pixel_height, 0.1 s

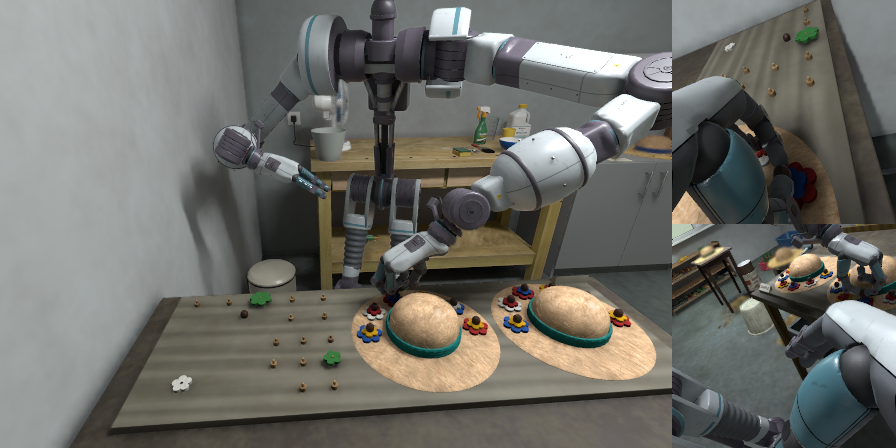R -85 339 1051, 58 62 53, 65 4 -76, 119, tips 21 -14 152, 30 130 154, 6 130 155. L 137 492 689, -9 99 11, 92 4 39, 2, tips 24 -42 133, 29 -72 136, 9 -55 79. Base. Camera 541, 0 41 91, 100 1 0

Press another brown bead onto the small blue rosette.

R309183202t500500500 L393293044500500500498t501488495i501513493m500500500 B500500500
